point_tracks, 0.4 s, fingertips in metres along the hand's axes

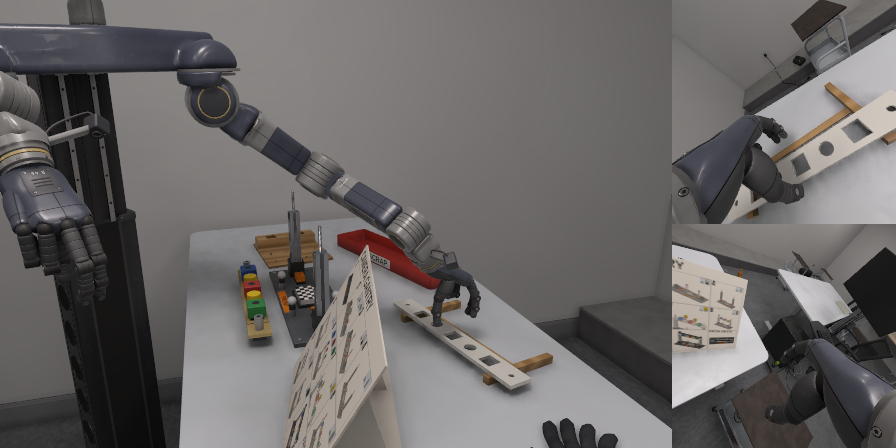R -307 68 616, 2 96 29, 72 18 -67, 67, tips 15 6 125, 24 88 125, 7 87 125, -10 40 66, -21 39 60. L 255 196 1120, 2 96 29, -90 14 -42, 74, tips 15 -2 124, 24 -91 125, 7 -91 125, -10 -40 66, -22 -39 60. Base. Camera 1340, -2 -96 -29
0: (57.8, 180.9, 0.582)
1: (61.9, 271.4, 0.645)
2: (90.4, 290.2, 0.587)
3 thumb: (0.015, 0.006, 0.125)
4 index: (0.024, 0.088, 0.125)
5 middle: (0.007, 0.087, 0.125)
6 ring: (-0.010, 0.040, 0.066)
7 little: (-0.021, 0.039, 0.060)
10: (456.1, 261.9, 1.085)
11: (435.6, 318.8, 1.101)
12: (470.6, 309.3, 1.140)
13 thumb: (0.015, -0.002, 0.124)
14 index: (0.024, -0.091, 0.125)
15 middle: (0.007, -0.091, 0.125)
16 ring: (-0.010, -0.040, 0.066)
17 little: (-0.022, -0.039, 0.060)
base: (0.000, 0.000, 0.000)

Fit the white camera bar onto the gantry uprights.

0: (57.9, 181.0, 0.582)
1: (62.1, 271.4, 0.645)
2: (90.6, 290.2, 0.587)
4 index: (0.024, 0.087, 0.126)
10: (455.6, 267.9, 1.088)
11: (436.1, 324.3, 1.105)
12: (469.2, 315.2, 1.142)
13 thumb: (0.015, -0.007, 0.124)
14 index: (0.024, -0.086, 0.125)
15 middle: (0.007, -0.087, 0.125)
17 little: (-0.021, -0.040, 0.059)
